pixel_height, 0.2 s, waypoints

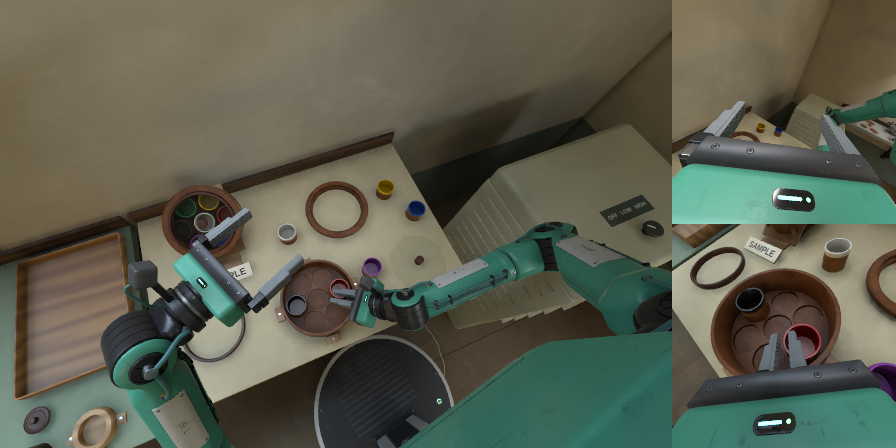R 27 816 155, -75 61 24, 31 1 95, 14. L -89 428 166, 68 7 73, 73 -13 -67, 110. Camera 871, 3 91 41, 100 -3 0

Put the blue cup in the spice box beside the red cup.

R337294069500500500500 L267238443
